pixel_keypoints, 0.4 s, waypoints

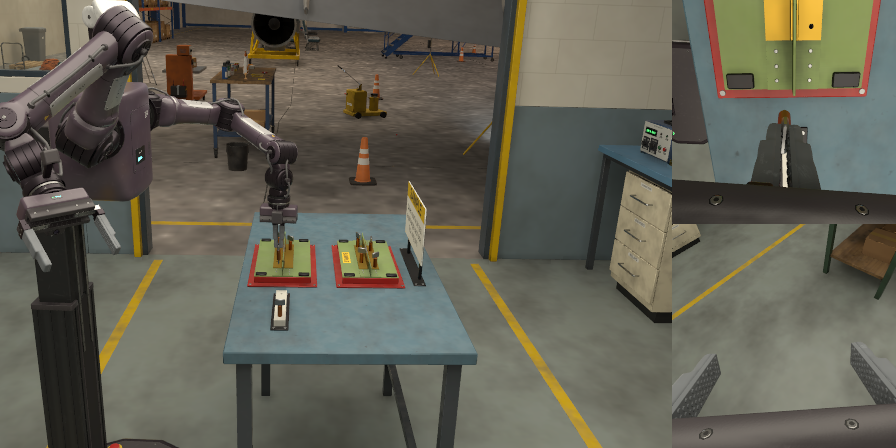R -423 50 1103, 56 76 -33, -68 20 -71, 110. L -177 59 2051, -3 95 31, 100 5 -4, 5. Base. Camera 853, 3 -95 -31

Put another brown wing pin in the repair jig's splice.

R216463500281531500207557500 L442465530444518531439520528 B500500500
